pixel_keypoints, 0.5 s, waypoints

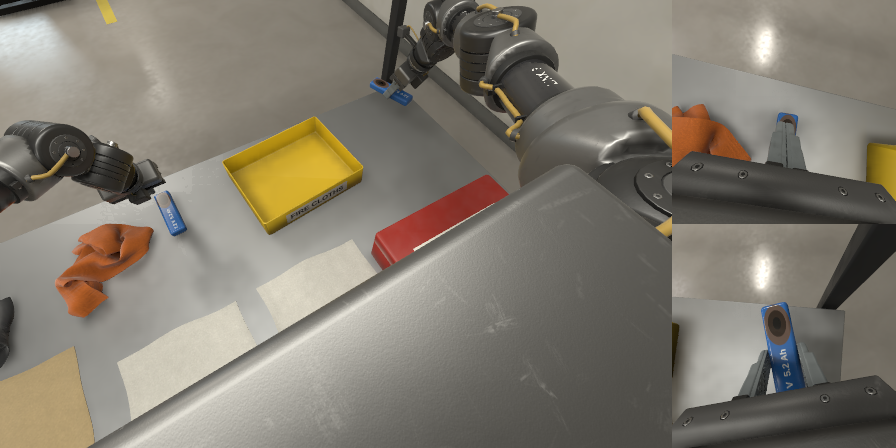R 166 -394 899, -35 16 92, 66 -66 36, 38. L -446 -80 724, -23 8 97, 86 -45 24, 0. Base. Head -31 61. Camera 671, 0 -48 -88

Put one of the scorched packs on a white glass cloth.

R579260500550304501560293498 L296441495328449501304463489 B500500500
